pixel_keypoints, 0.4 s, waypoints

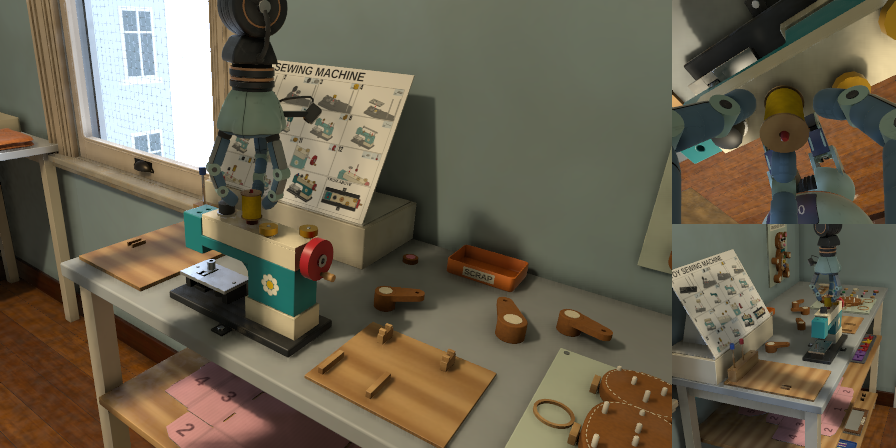R -121 -43 752, -5 93 36, -11 35 -93, 42, tips 0 -29 147, 25 15 147, -25 14 147. Base. Camera 435, 5 -93 -37

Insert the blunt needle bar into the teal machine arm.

R415304487422422491410441485t500500500i500500500m500500501 B500500500
